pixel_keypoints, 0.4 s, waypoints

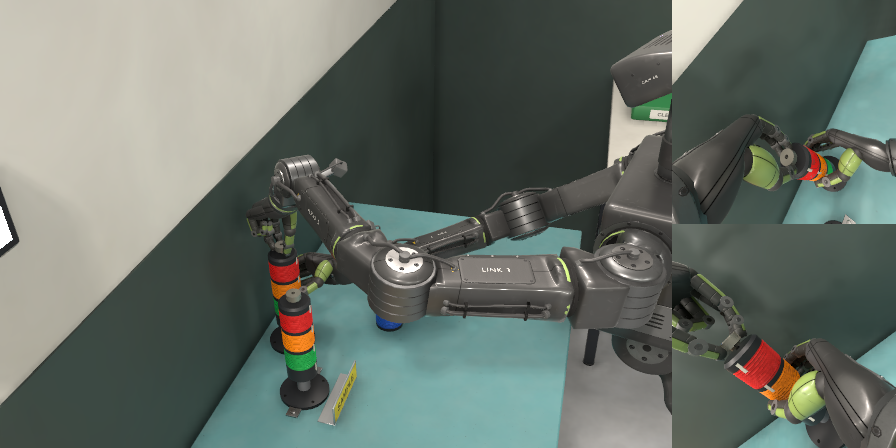R -99 127 1434, -76 53 -38, -61 -38 69, 50, tips 15 14 124, 20 78 125, 3 80 125, -12 79 121, -28 88 110. L -106 41 1375, 5 85 52, 61 39 -69, 19, tips 16 -29 125, 24 -64 126, 6 -63 126, -10 -42 57, -21 -41 52. Base. Camera 1798, -6 -85 -53

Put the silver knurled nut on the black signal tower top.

R495544501458601504442583497t502540487i500479495m501487497r500494500l500501500 L438450500444536503444526498t499495498i499507498m500502499r500499500l500499500 B500500500
